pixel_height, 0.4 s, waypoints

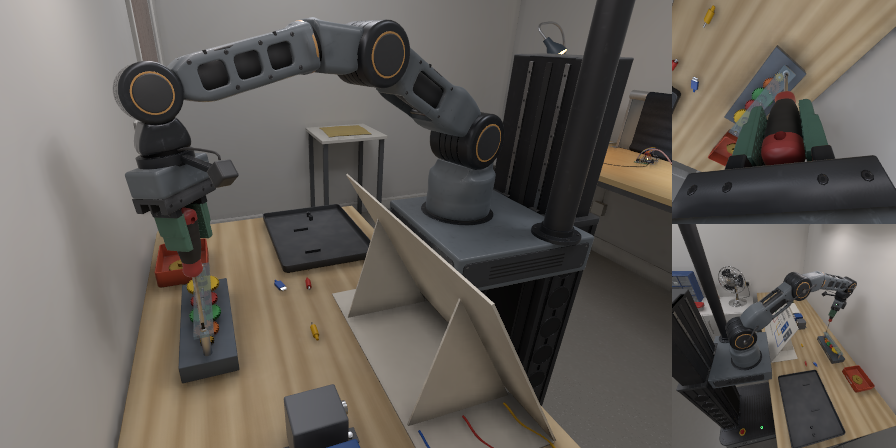R -205 247 490, 11 99 -4, -36 0 -93, 31. Base. Camera 498, 0 43 90, 100 1 0

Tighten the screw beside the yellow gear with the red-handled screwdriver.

R187238244500514500469
